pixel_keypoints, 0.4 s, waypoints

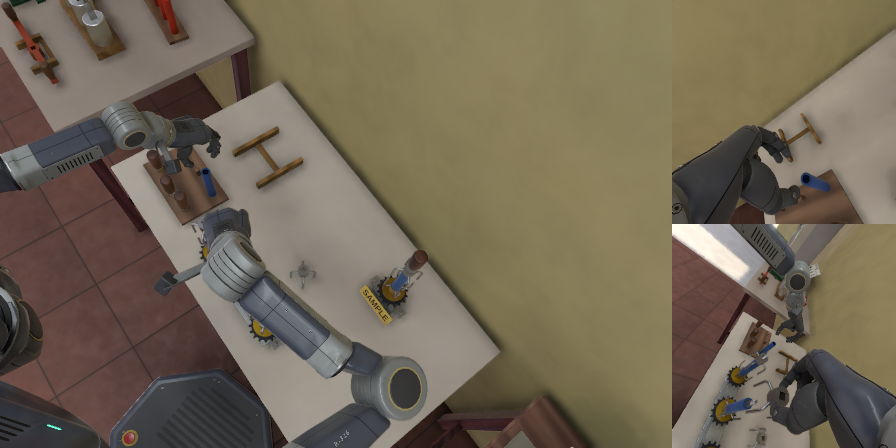R -200 42 892, -2 35 93, -37 -87 32, 12, tips 15 27 124, 15 64 125, 7 45 63, -10 43 56, -22 42 51. L -313 -155 1118, -10 38 92, -77 55 -31, 40, tips 15 -19 125, 24 -74 125, 6 -74 125, -10 -41 66, -22 -39 59. Base. Camera 1946, 10 -38 -92

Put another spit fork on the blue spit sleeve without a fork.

R379510551394549547391535542t502518495i503483495r500500500l501499501 L356356500353410499377388501t500500500i500500500r500500500l500500500 B500500500
